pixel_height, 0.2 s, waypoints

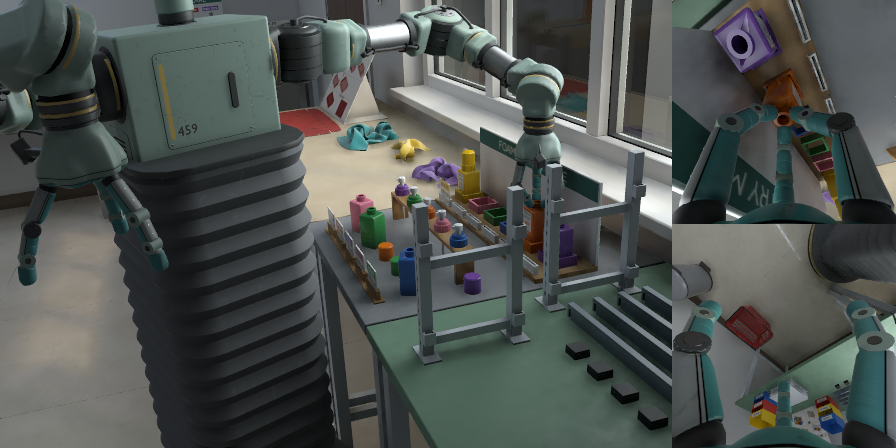R -295 286 694, 0 100 0, 83 0 55, 142, tips 0 -82 147, 71 41 147, -71 41 147. L 378 512 1315, 0 100 2, -96 1 -28, 16, tips 0 16 146, 14 -8 146, -14 -8 147. Base. Camera 620, -3 37 93, 100 9 0

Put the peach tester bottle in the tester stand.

R102250334500500500500 L536204098500500500486t500487494i484509491m517509490 B500500500
